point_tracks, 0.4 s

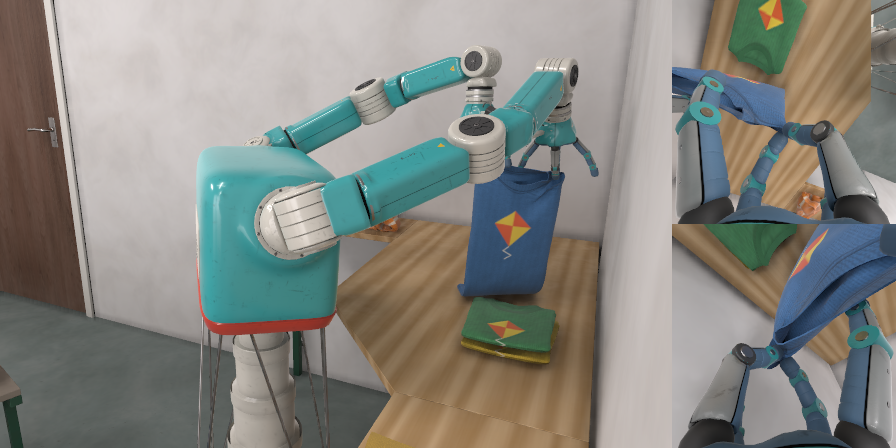R 474 -110 1190, 19 85 48, 36 -52 78, 0, tips 0 -9 122, 76 0 121, 0 4 119, -75 0 122. L 315 -141 1236, 1 98 21, -70 16 -70, 0, tips 0 7 121, 75 0 122, 0 -4 119, -83 0 119. Base. Camera 564, 0 -96 -28
0: (554.8, 119.4, 1.131)
1: (554.7, 174.0, 1.182)
2: (555.2, 169.9, 1.197)
3: (0.000, -0.009, 0.122)
4: (0.076, 0.000, 0.121)
5: (0.000, 0.004, 0.119)
6: (-0.075, 0.000, 0.122)
10: (478.2, 105.2, 1.211)
11: (473.3, 160.2, 1.229)
12: (477.9, 159.6, 1.243)
13: (0.000, 0.007, 0.121)
14: (0.075, 0.000, 0.122)
15: (0.000, -0.004, 0.119)
16: (-0.083, 0.000, 0.119)
base: (0.000, 0.000, 0.000)

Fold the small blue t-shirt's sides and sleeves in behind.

0: (562.9, 115.9, 1.102)
1: (561.4, 173.3, 1.146)
2: (562.5, 169.6, 1.162)
3: (0.000, 0.014, 0.104)
4: (0.075, 0.000, 0.122)
5: (0.000, -0.023, 0.095)
6: (-0.076, 0.000, 0.122)
10: (480.3, 102.7, 1.194)
11: (477.4, 158.5, 1.200)
12: (482.3, 158.5, 1.214)
13: (0.000, -0.014, 0.105)
15: (0.000, 0.023, 0.095)
16: (-0.085, 0.000, 0.117)
